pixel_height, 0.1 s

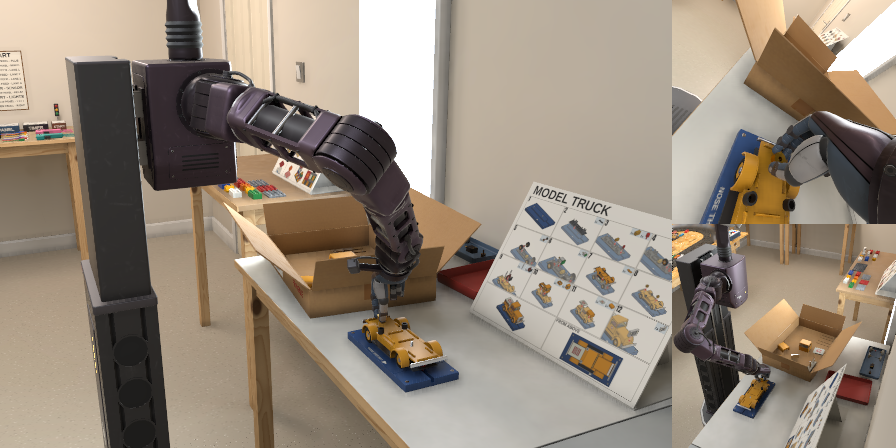R 80 517 1171, 0 100 -1, -9 1 100, 10, tips 14 27 104, 21 48 105, 5 50 105, -8 36 47, -18 35 42. Base. Camera 575, 0 28 96, 100 1 0

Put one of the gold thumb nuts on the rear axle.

R381313057500525500490t500509498i498496499m499493497r500500500l500499501 B500500500
